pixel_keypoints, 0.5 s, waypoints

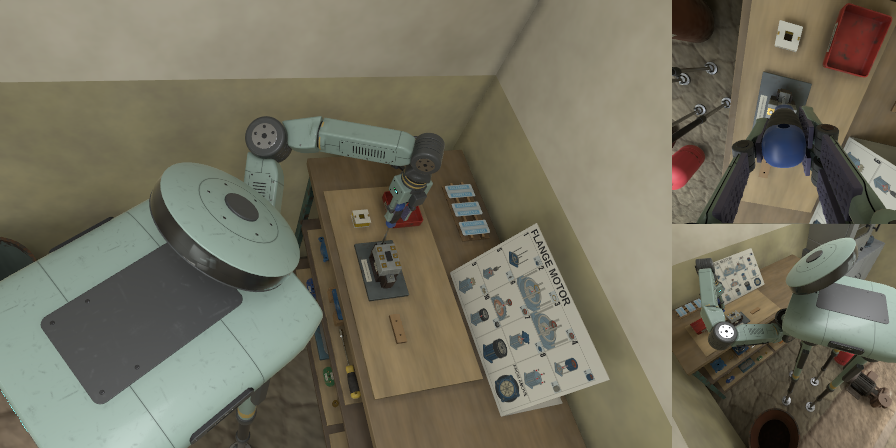R 157 -29 1377, -19 51 84, 88 -29 37, 31. Base. Camera 1341, 19 -52 -83

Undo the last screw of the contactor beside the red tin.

R572444500554490500563477501 B500500500
